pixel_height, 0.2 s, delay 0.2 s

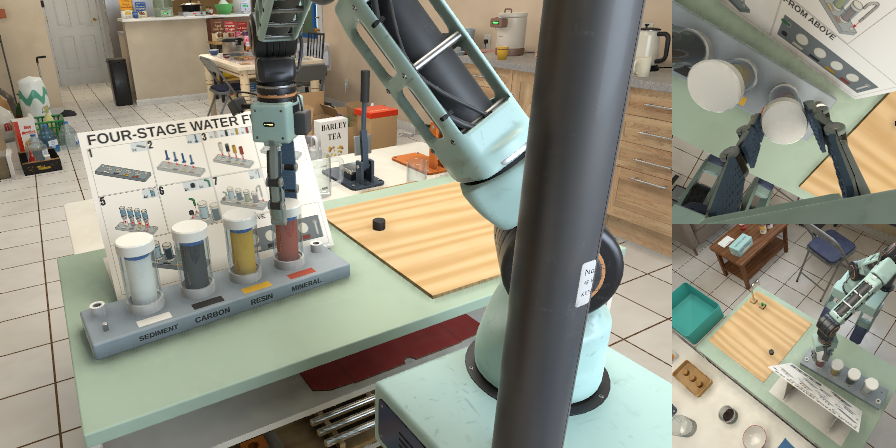R -97 340 877, 0 100 0, 22 0 98, 55. Base. Camera 483, -1 39 92, 100 2 0

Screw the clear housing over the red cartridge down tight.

R284204143500502500513
